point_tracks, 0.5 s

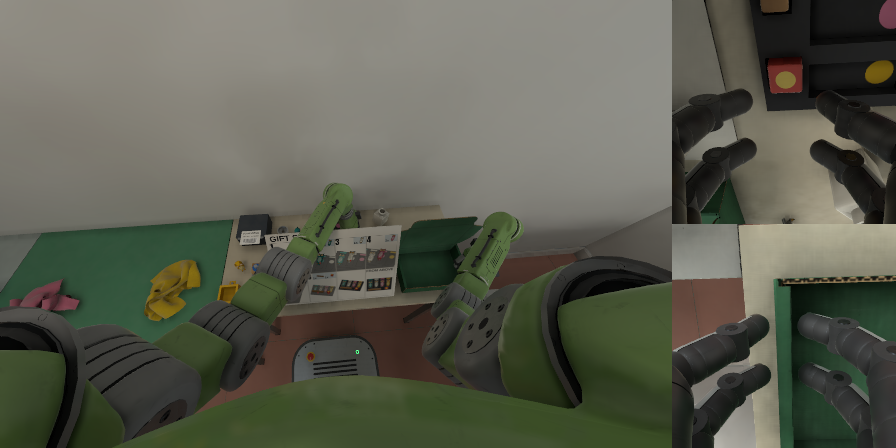R 487 177 838, 1 67 75, -100 7 -4, 17, tips 18 -16 147, 18 17 147, -18 17 146, -18 -17 146. L 73 36 907, 27 49 83, -6 -85 53, 39, tips 18 27 147, 18 -28 146, -18 -26 147, -18 26 147. Base. Head -5 58. Camera 1656, 0 -53 -85
0: (480.4, 252.1, 0.748)
1: (470.1, 270.0, 0.839)
2: (460.5, 270.8, 0.837)
3: (0.018, -0.016, 0.147)
4: (0.018, 0.017, 0.147)
5: (-0.018, 0.017, 0.146)
6: (-0.018, -0.017, 0.146)
10: (346.3, 216.6, 0.808)
11: (352.4, 225.7, 0.922)
12: (353.9, 238.3, 0.892)
13: (0.018, 0.027, 0.147)
14: (0.018, -0.028, 0.146)
15: (-0.018, -0.026, 0.147)
16: (-0.018, 0.026, 0.147)
base: (0.000, 0.000, 0.000)
head: (-0.087, 1.013)

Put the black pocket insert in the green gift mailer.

0: (480.4, 252.1, 0.748)
1: (468.1, 270.2, 0.838)
2: (462.5, 270.6, 0.837)
3: (0.018, -0.010, 0.146)
4: (0.018, 0.009, 0.147)
5: (-0.018, 0.010, 0.147)
6: (-0.018, -0.010, 0.147)
14: (0.018, -0.027, 0.146)
15: (-0.018, -0.027, 0.147)
16: (-0.018, 0.026, 0.146)
